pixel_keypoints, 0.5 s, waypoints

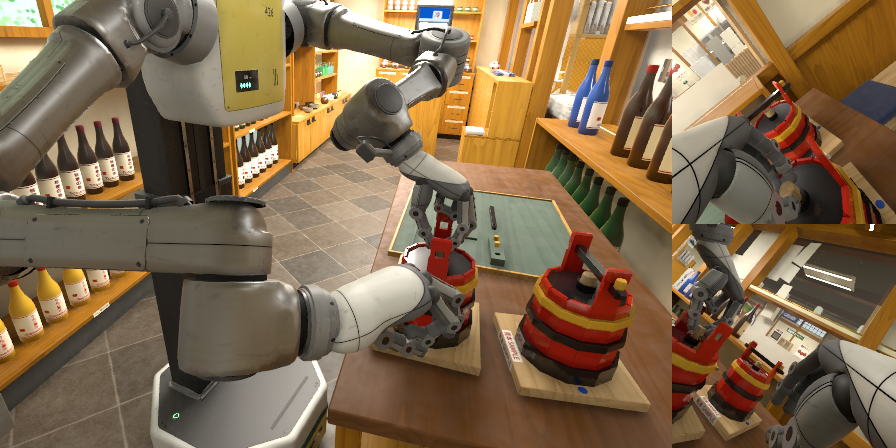R 106 125 442, 59 60 54, 73 -69 -3, 21, tips 16 32 134, 26 69 136, 7 69 136, -11 43 71. L 168 28 631, 5 92 39, -95 -8 30, 11, tips 16 -37 133, 26 -66 135, 6 -64 134, -11 -47 60. Base. Camera 1267, 4 -90 -43

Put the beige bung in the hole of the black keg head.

R535580500577683500607642500t500500500i500500500r500500500 L607419502589525504614528500t499505500i500495500m500495500r500501500 B500500500
